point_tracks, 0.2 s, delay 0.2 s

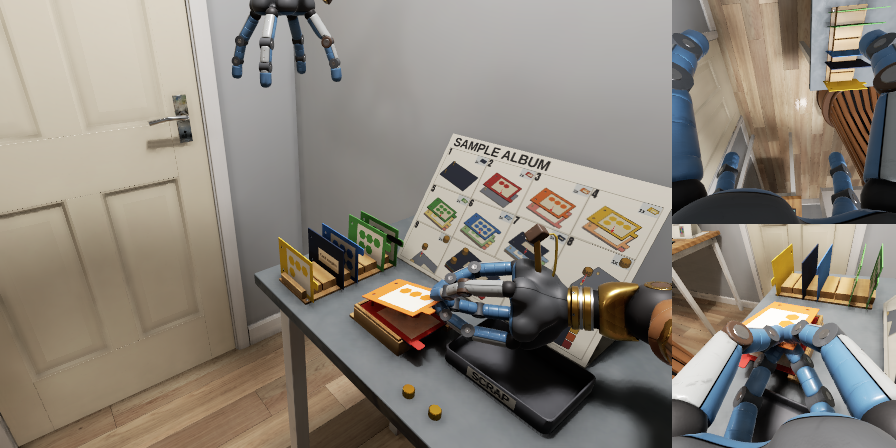R 173 119 675, -86 1 51, 46 47 75, 1, tips 0 -11 178, 10 -1 178, -1 10 178, -11 0 178. L -107 -320 875, 0 90 44, 97 10 -21, 195, tips 0 110 179, 110 0 179, 0 -110 179, -110 0 179. Base. Camera 496, 0 -89 -45
0: (521.7, 302.6, 0.614)
1: (439.7, 294.1, 0.667)
2: (443.2, 298.6, 0.683)
3: (0.000, -0.011, 0.178)
4: (0.010, -0.001, 0.178)
5: (-0.001, 0.010, 0.178)
6: (-0.011, 0.000, 0.178)
10: (281.2, 6.9, 0.822)
11: (334.1, 72.5, 0.852)
12: (237.2, 69.8, 0.897)
13: (0.000, 0.110, 0.179)
14: (0.110, 0.000, 0.179)
15: (0.000, -0.110, 0.179)
16: (-0.110, 0.000, 0.179)
base: (0.000, 0.000, 0.000)

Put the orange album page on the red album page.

0: (520.7, 305.7, 0.615)
1: (439.0, 297.1, 0.669)
2: (442.3, 301.2, 0.684)
3: (0.000, 0.010, 0.163)
4: (-0.020, 0.001, 0.155)
5: (0.001, -0.020, 0.155)
6: (0.019, -0.003, 0.156)
10: (281.1, 6.9, 0.822)
11: (334.1, 72.5, 0.852)
12: (237.2, 69.8, 0.897)
